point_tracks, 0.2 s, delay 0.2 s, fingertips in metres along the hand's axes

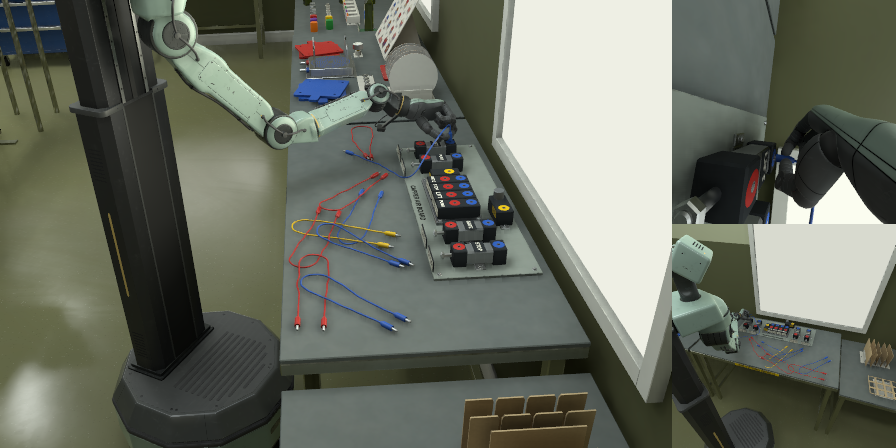R 353 -264 2067, 66 73 -18, 70 -50 51, 0, tips 19 44 128, 24 68 132, 8 54 76, -14 52 67. Base. Camera 906, -4 -86 -51
0: (423.8, 109.0, 2.088)
1: (448.7, 137.9, 2.061)
2: (452.7, 135.0, 2.072)
3 thumb: (0.019, 0.044, 0.128)
4 index: (0.024, 0.068, 0.132)
5 middle: (0.008, 0.054, 0.076)
6 ring: (-0.014, 0.052, 0.067)
base: (0.000, 0.000, 0.000)

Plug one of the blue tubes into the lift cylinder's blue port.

0: (423.9, 113.5, 2.095)
1: (448.2, 142.8, 2.068)
2: (452.2, 140.1, 2.079)
3 thumb: (0.027, 0.070, 0.111)
4 index: (0.031, 0.041, 0.112)
